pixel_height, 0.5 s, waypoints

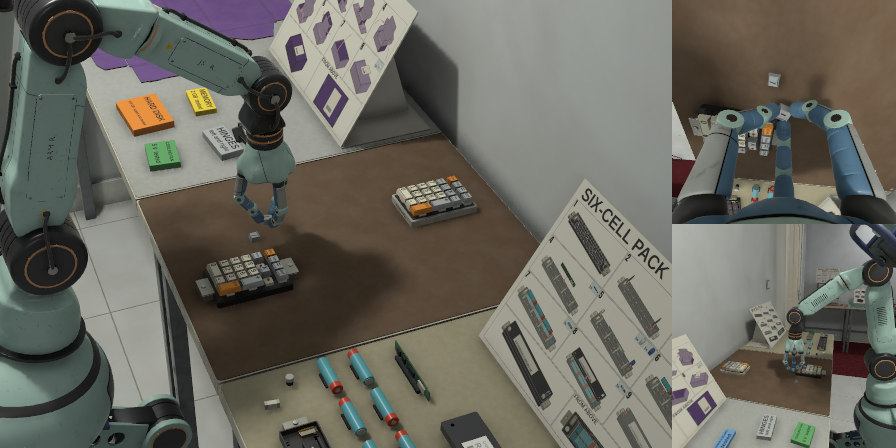R -106 1135 1514, 1 100 0, 100 -1 5, 14, tips 0 -14 146, 14 8 147, -13 7 147. Base. Camera 1199, 0 61 80, 100 -1 0

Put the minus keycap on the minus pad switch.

R266242063500595499486t500503499i495497498m506497498 B500500500
